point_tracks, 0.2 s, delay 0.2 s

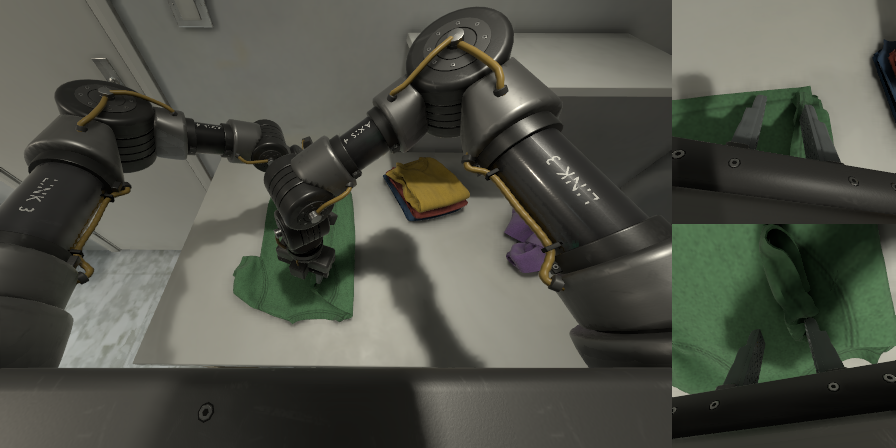R -64 119 573, -4 58 81, 94 30 -17, 44. L -20 -123 748, 39 5 92, 91 15 -39, 38. Base. Head 0 54. Camera 574, 0 -58 -81
0: (304.5, 247.9, 0.475)
1: (295.5, 268.5, 0.579)
2: (320.4, 277.7, 0.567)
10: (310.0, 174.1, 0.637)
11: (337.1, 184.1, 0.736)
12: (320.4, 182.5, 0.759)
base: (0.000, 0.000, 0.000)
head: (0.000, 0.951)

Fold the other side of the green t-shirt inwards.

0: (311.6, 238.6, 0.454)
1: (295.6, 260.5, 0.554)
2: (322.2, 269.5, 0.551)
10: (295.6, 165.3, 0.610)
11: (324.2, 178.8, 0.712)
12: (305.5, 177.1, 0.733)
head: (-0.001, 0.949)
